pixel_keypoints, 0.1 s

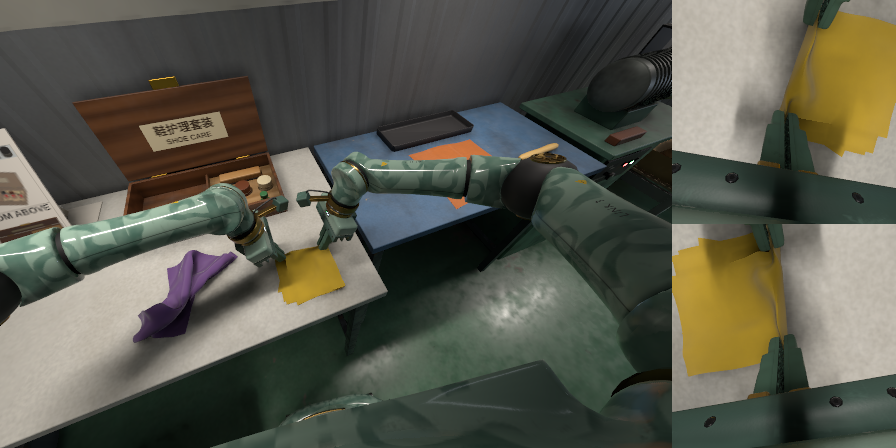R -33 49 621, -33 69 65, -38 -73 57, 3. L -137 75 601, 30 49 82, 37 73 -57, 2. Base. Head -12 52. Camera 1348, 0 -61 -79

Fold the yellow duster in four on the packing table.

R502476501487531505485523498 L415511503444547506443540499 B500500500 E500500
